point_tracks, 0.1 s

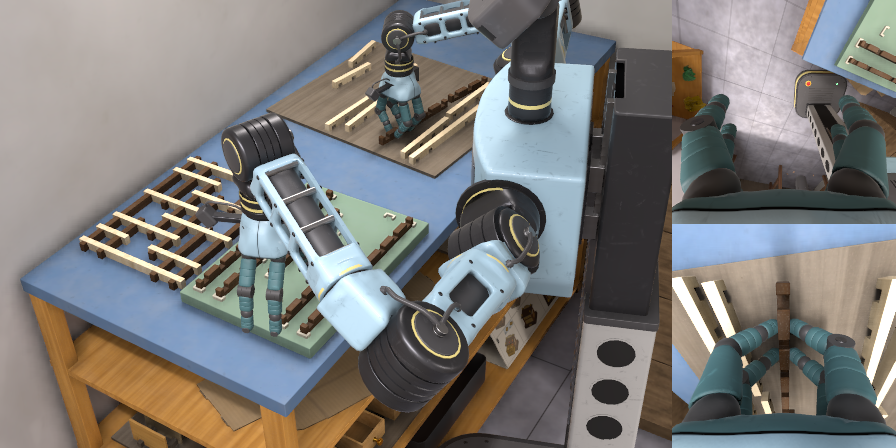R 135 -205 2062, 5 80 60, -69 -41 60, 6, tips 18 -11 131, 19 11 131, -19 11 131, -19 -11 131. L -78 86 1268, 6 80 60, 24 -59 77, 112, tips 19 65 131, 19 -65 131, -19 -65 131, -19 65 131. Base. Camera 1911, -6 -80 -60
0: (398.4, 75.7, 1.990)
1: (403.5, 128.2, 2.054)
2: (394.5, 123.9, 2.070)
3: (0.018, -0.011, 0.131)
4: (0.019, 0.011, 0.131)
5: (-0.019, 0.011, 0.131)
6: (-0.019, -0.011, 0.131)
10: (265.8, 215.3, 1.197)
11: (289.2, 258.0, 1.319)
12: (259.9, 323.3, 1.218)
13: (0.019, 0.065, 0.131)
14: (0.019, -0.065, 0.131)
15: (-0.019, -0.065, 0.131)
16: (-0.019, 0.065, 0.131)
base: (0.000, 0.000, 0.000)

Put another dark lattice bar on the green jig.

0: (397.6, 63.5, 1.971)
1: (401.7, 116.5, 2.036)
2: (394.9, 113.1, 2.049)
3: (0.018, 0.001, 0.125)
4: (0.019, -0.008, 0.122)
5: (-0.019, -0.007, 0.122)
6: (-0.019, 0.007, 0.122)
10: (265.9, 215.5, 1.196)
11: (289.3, 258.1, 1.319)
12: (260.0, 323.5, 1.218)
